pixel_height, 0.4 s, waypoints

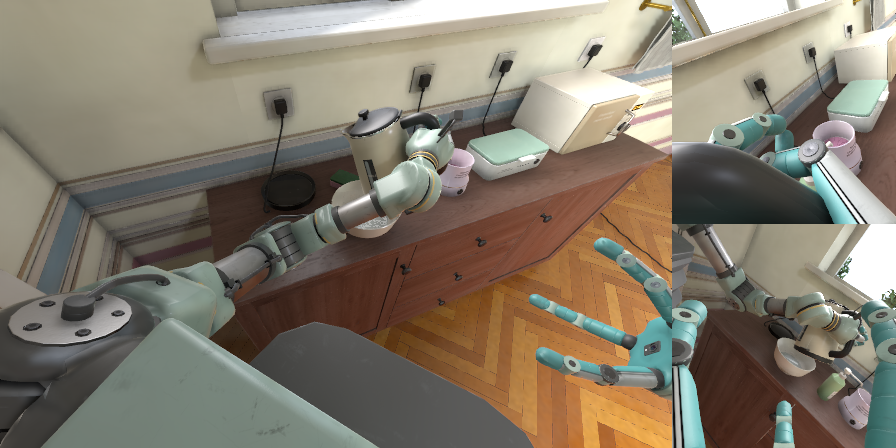R 286 323 149, -79 0 61, 61 -1 79, 142, tips 0 -82 147, 71 41 147, -71 41 147. L 236 325 577, 43 2 90, 89 -19 -42, 16, tips 0 -31 101, 7 -2 145, -9 -4 146. Camera 622, 0 76 66, 100 0 0

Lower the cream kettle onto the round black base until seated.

R563302299i500500500 L389122275504490518501t500500499i502500500m500501500
